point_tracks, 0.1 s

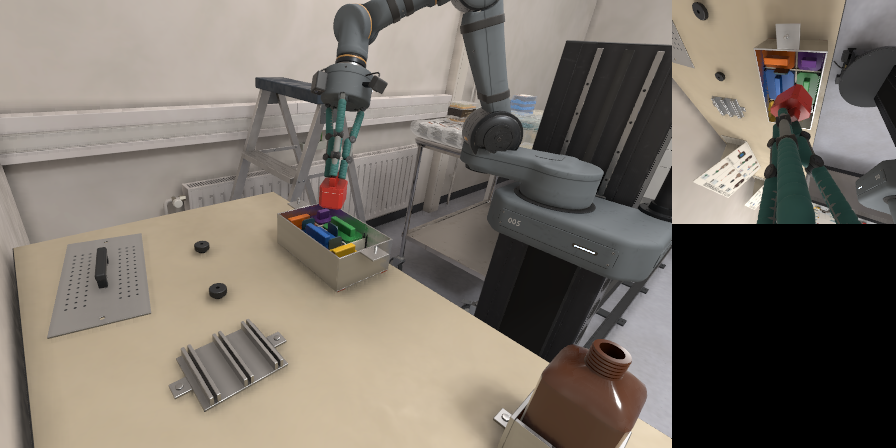R -2 -106 725, -15 99 -1, 12 3 99, 18. Base. Camera 409, 7 -89 -45
0: (342.7, 111.4, 0.726)
1: (332.9, 168.6, 0.707)
2: (335.2, 171.8, 0.744)
base: (0.000, 0.000, 0.000)

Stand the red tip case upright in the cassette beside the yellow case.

0: (351.9, 118.7, 0.697)
1: (356.6, 179.6, 0.680)
2: (351.9, 181.9, 0.713)
